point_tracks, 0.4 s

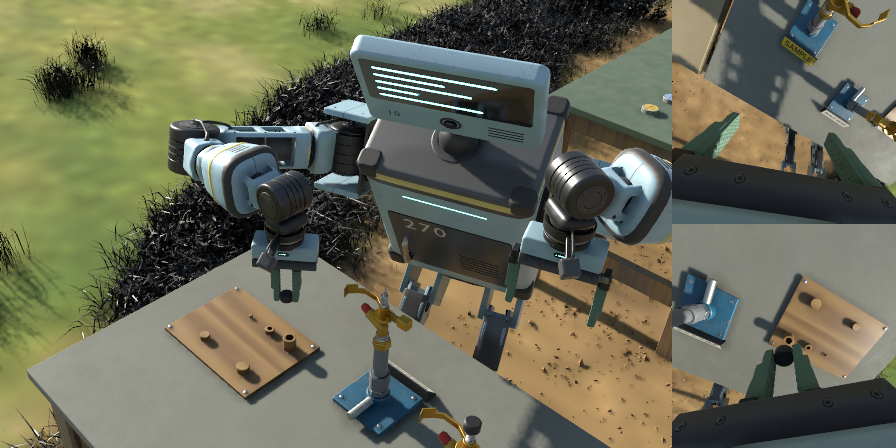R -89 125 1387, -2 82 58, -100 -7 6, 23. L 316 118 1132, -2 81 58, -90 -26 35, 110. Base. Camera 1914, 2 -81 -58
0: (284.5, 238.7, 1.317)
1: (297.4, 293.2, 1.385)
2: (273.8, 291.5, 1.388)
10: (565.5, 237.8, 1.063)
11: (506.7, 290.4, 1.155)
12: (595.0, 317.0, 1.110)
base: (0.000, 0.000, 0.000)

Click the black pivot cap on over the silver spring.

0: (325.0, 217.2, 1.247)
1: (330.1, 275.3, 1.316)
2: (318.2, 274.5, 1.317)
10: (565.7, 237.8, 1.063)
11: (506.8, 290.3, 1.155)
12: (595.1, 317.0, 1.110)
